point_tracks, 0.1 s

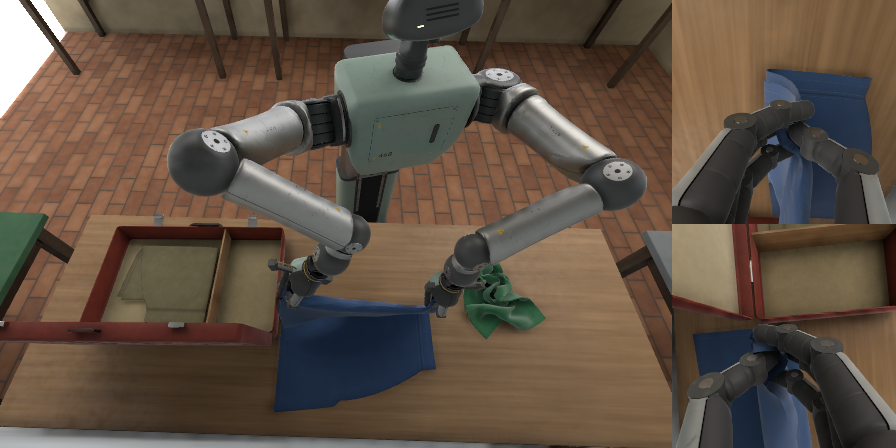R -121 168 862, -48 44 76, 3 -86 51, 0, tips 0 -12 141, 23 -15 138, 0 4 148, -23 -11 141. L 283 221 962, -1 51 86, -2 86 -51, 1, tips 0 13 142, 23 15 138, 0 -6 148, -23 7 143. Base. Camera 1100, 1 -51 -86
0: (307.3, 273.8, 0.771)
1: (287.2, 292.7, 0.857)
2: (288.0, 285.2, 0.867)
3: (0.000, -0.012, 0.141)
4: (0.023, -0.015, 0.138)
5: (0.000, 0.004, 0.148)
6: (-0.023, -0.011, 0.141)
10: (446.3, 285.9, 0.859)
11: (434.6, 304.3, 0.957)
12: (433.7, 297.1, 0.968)
13: (0.000, 0.013, 0.142)
14: (0.023, 0.015, 0.138)
15: (0.000, -0.006, 0.148)
16: (-0.023, 0.007, 0.143)
base: (0.000, 0.000, 0.000)

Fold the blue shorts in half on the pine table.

0: (307.5, 270.5, 0.789)
1: (287.7, 289.4, 0.875)
2: (288.4, 282.1, 0.885)
3: (0.000, 0.008, 0.129)
4: (0.023, -0.016, 0.137)
5: (0.000, -0.018, 0.136)
6: (-0.023, -0.016, 0.138)
10: (445.7, 285.0, 0.863)
11: (434.1, 303.3, 0.961)
12: (433.2, 296.5, 0.971)
13: (0.000, -0.010, 0.129)
14: (0.023, 0.016, 0.138)
15: (0.000, 0.018, 0.136)
16: (-0.023, 0.016, 0.137)
